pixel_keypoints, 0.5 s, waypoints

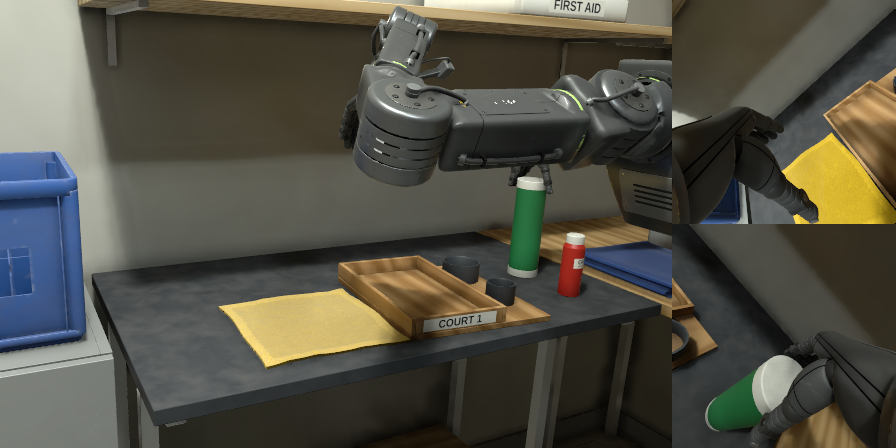R 430 -85 1439, -4 97 25, -60 -22 77, 81, tips 13 -10 103, 18 89 104, 3 90 105, -11 90 102, -24 88 86. L 64 -125 1074, -4 97 25, 46 24 -86, 81, tips 13 10 103, 18 -89 104, 3 -90 105, -11 -90 102, -24 -88 86. Base. Camera 468, 4 -97 -25

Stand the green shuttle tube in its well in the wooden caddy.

R698360500710448502675437498t500507501i500493501m500492500r500492500l500497502 L542275501553392500522379500
